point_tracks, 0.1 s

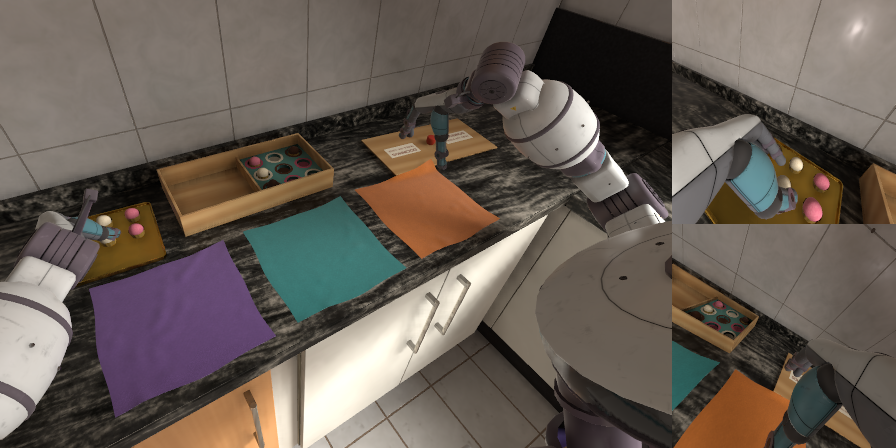R 212 -189 921, -7 72 70, -47 -64 61, 119, tips 21 -14 152, 30 130 154, 6 130 155. L -506 13 809, 10 4 99, 97 20 -11, 24, tips 21 -27 153, 22 -89 155, 9 -54 92. Base. Camera 662, 7 -72 -70
0: (434.7, 98.8, 0.838)
1: (440.6, 160.7, 0.879)
2: (405.4, 131.4, 0.964)
3: (0.021, -0.014, 0.152)
4: (0.030, 0.130, 0.154)
5: (0.006, 0.130, 0.155)
10: (50.1, 227.4, 0.689)
11: (107.3, 231.0, 0.806)
12: (88.7, 226.8, 0.811)
13: (0.021, -0.027, 0.153)
14: (0.022, -0.089, 0.155)
15: (0.009, -0.054, 0.092)
base: (0.000, 0.000, 0.000)

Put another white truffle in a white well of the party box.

0: (434.6, 98.7, 0.838)
1: (440.5, 160.6, 0.879)
2: (405.4, 131.3, 0.964)
10: (53.8, 233.2, 0.700)
11: (110.2, 235.9, 0.817)
12: (91.0, 231.6, 0.822)
14: (0.022, -0.090, 0.155)
